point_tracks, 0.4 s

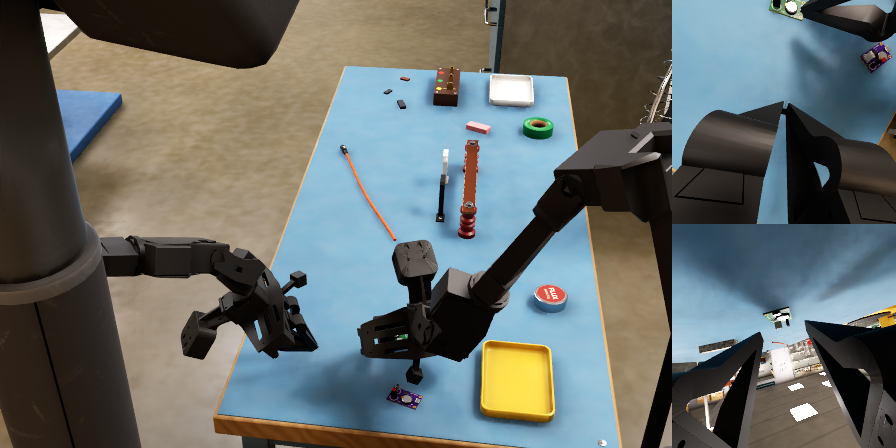R 87 141 1165, -19 6 98, -97 15 -19, 41. L -37 160 1145, 56 60 57, 25 54 -80, 4. Camera 1595, -2 -83 -56
0: (425.1, 333.2, 1.048)
1: (421.0, 323.5, 1.171)
2: (377.8, 331.1, 1.159)
10: (251.3, 293.7, 1.076)
11: (308.9, 349.6, 1.135)
12: (304.8, 337.7, 1.155)

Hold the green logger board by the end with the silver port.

0: (423.0, 340.5, 1.061)
1: (418.9, 328.9, 1.185)
2: (376.2, 336.6, 1.173)
10: (251.3, 293.6, 1.076)
11: (308.7, 349.0, 1.136)
12: (305.0, 338.0, 1.154)
